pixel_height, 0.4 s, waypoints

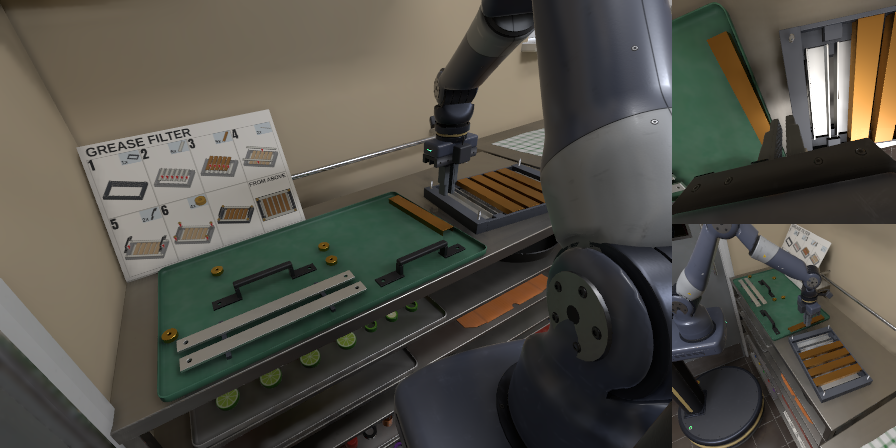R 225 341 668, 0 100 0, 90 0 43, 9. Base. Camera 417, -5 52 85, 99 10 0

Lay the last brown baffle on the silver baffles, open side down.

R425198063500495500499 B500500500
